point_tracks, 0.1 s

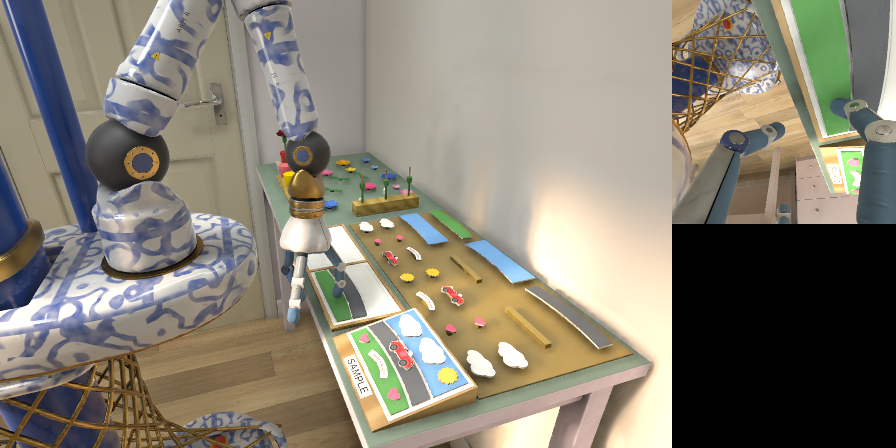R -56 128 730, -4 96 26, 82 18 -54, 106, tips 0 -8 147, 54 31 147, -97 56 127. Base. Camera 470, -3 -90 -44
0: (305.3, 230.1, 0.699)
1: (278.0, 285.1, 0.765)
2: (332.5, 304.4, 0.696)
3: (0.000, -0.008, 0.147)
4: (0.054, 0.031, 0.147)
5: (-0.097, 0.056, 0.127)
base: (0.000, 0.000, 0.000)

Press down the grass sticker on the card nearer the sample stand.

0: (309.1, 240.6, 0.678)
1: (280.5, 296.4, 0.743)
2: (336.9, 317.5, 0.675)
3: (0.000, -0.008, 0.146)
